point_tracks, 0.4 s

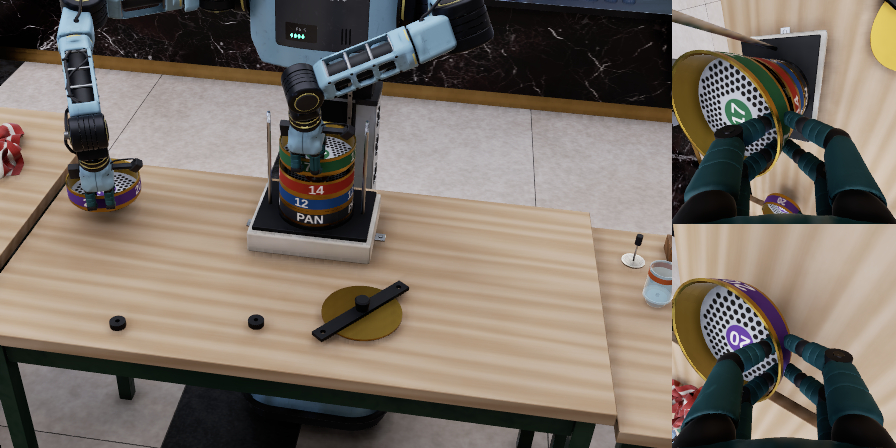R -489 -48 1870, -9 57 82, 17 82 -55, 0, tips 18 -7 130, 19 6 130, -19 6 129, -19 -7 131. L -51 -115 1753, 4 56 83, -16 82 -55, 0, tips 18 6 129, 19 -7 130, -19 -8 130, -19 5 130. Base. Camera 1145, 3 -81 -58
0: (94.4, 164.7, 1.772)
1: (101.8, 196.5, 1.876)
2: (102.0, 204.1, 1.865)
3: (0.018, -0.007, 0.130)
4: (0.019, 0.006, 0.130)
5: (-0.019, 0.006, 0.129)
6: (-0.019, -0.007, 0.131)
10: (305.0, 124.7, 1.653)
11: (308.0, 168.4, 1.747)
12: (309.8, 160.4, 1.758)
13: (0.018, 0.006, 0.129)
14: (0.019, -0.007, 0.130)
15: (-0.019, -0.008, 0.130)
16: (-0.019, 0.005, 0.130)
base: (0.000, 0.000, 0.000)

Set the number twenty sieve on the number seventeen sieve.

0: (94.5, 164.5, 1.771)
1: (101.8, 196.1, 1.875)
2: (102.1, 203.8, 1.864)
3: (0.019, 0.019, 0.112)
4: (0.019, -0.030, 0.100)
5: (-0.019, -0.031, 0.100)
6: (-0.019, 0.033, 0.096)
10: (304.3, 133.1, 1.664)
11: (307.4, 175.9, 1.758)
12: (309.1, 167.8, 1.769)
13: (0.018, -0.016, 0.117)
14: (0.020, 0.032, 0.095)
15: (-0.018, 0.032, 0.094)
16: (-0.018, -0.032, 0.099)
